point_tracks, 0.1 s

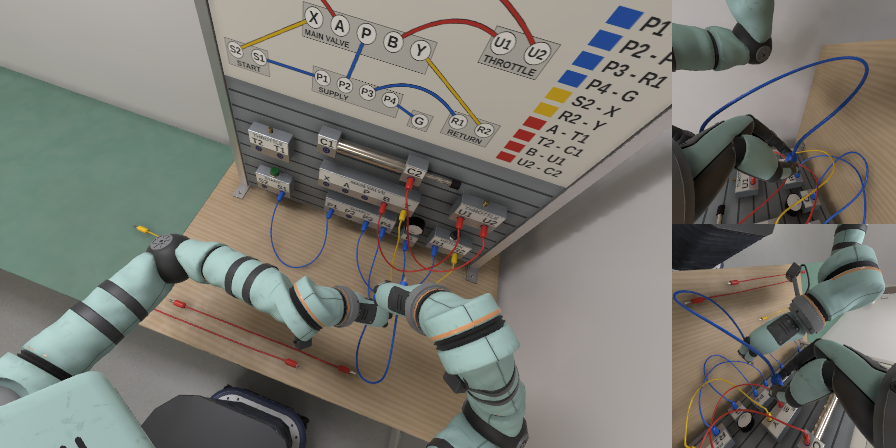R 111 114 524, 37 2 93, -92 -15 37, 2, tips 12 30 104, 13 52 105, 6 38 54. L 76 157 617, 18 -3 98, -94 -29 16, 2, tips 12 -29 105, 13 -51 106, 6 -37 54. Base. Camera 809, 11 -49 -86
0: (386.0, 307.5, 0.412)
1: (408.2, 292.4, 0.520)
2: (394.9, 289.3, 0.528)
3: (0.012, 0.030, 0.104)
4: (0.013, 0.052, 0.105)
5: (0.006, 0.038, 0.054)
10: (369.0, 324.1, 0.499)
11: (368.0, 301.1, 0.619)
12: (378.9, 304.8, 0.615)
13: (0.012, -0.029, 0.105)
14: (0.013, -0.051, 0.106)
15: (0.006, -0.037, 0.054)
base: (0.000, 0.000, 0.000)

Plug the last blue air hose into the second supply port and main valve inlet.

0: (385.7, 305.0, 0.414)
1: (406.5, 290.5, 0.523)
2: (394.4, 287.6, 0.530)
3: (0.013, 0.036, 0.102)
4: (0.014, 0.046, 0.103)
10: (368.6, 323.5, 0.499)
11: (368.3, 300.8, 0.619)
12: (378.0, 304.1, 0.615)
13: (0.013, -0.037, 0.103)
14: (0.014, -0.043, 0.104)
